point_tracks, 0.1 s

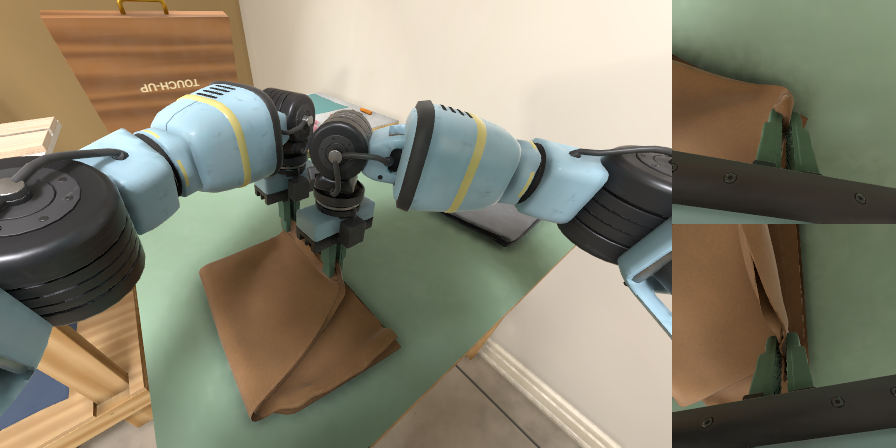R -6 72 438, -7 81 58, 77 -33 55, 7. L -93 -1 525, -7 81 59, 76 -33 55, 6. Base. Head -9 39. Camera 385, 0 -78 -63
0: (336.7, 204.8, 0.369)
1: (325.3, 269.1, 0.430)
2: (337.9, 262.3, 0.445)
10: (286.8, 167.0, 0.455)
11: (294.4, 220.2, 0.532)
12: (283.1, 224.5, 0.518)
base: (0.000, 0.000, 0.000)
head: (-0.150, 0.681)

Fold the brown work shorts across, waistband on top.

0: (336.0, 204.4, 0.369)
1: (325.3, 268.8, 0.430)
2: (337.7, 262.1, 0.445)
10: (287.1, 166.8, 0.456)
11: (294.6, 220.0, 0.533)
12: (283.3, 224.3, 0.519)
head: (-0.149, 0.682)
